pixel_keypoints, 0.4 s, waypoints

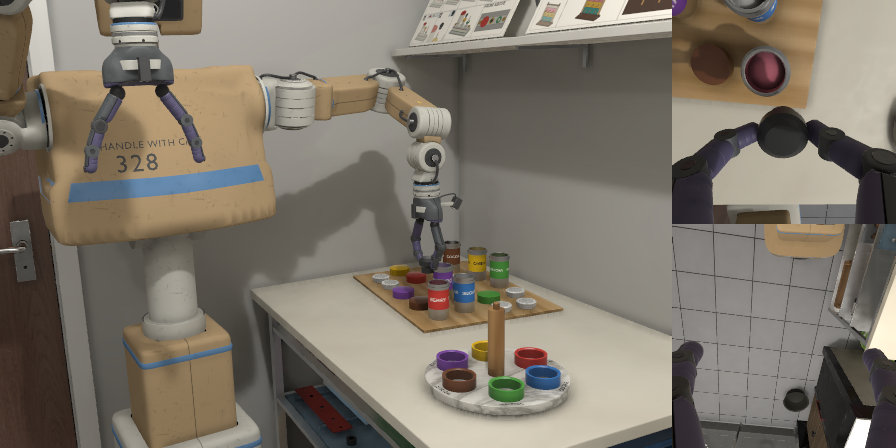R -260 -91 964, 4 98 21, 88 -13 46, 126, tips 0 -74 146, 0 74 147. L 205 83 1569, 5 98 21, 43 17 -89, 33, tips 0 24 145, 0 -25 146. Base. Camera 568, -4 -98 -21

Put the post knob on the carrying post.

R302266500256407500362393500 L616477403620567406614560402t500472487i500542478 B500500500
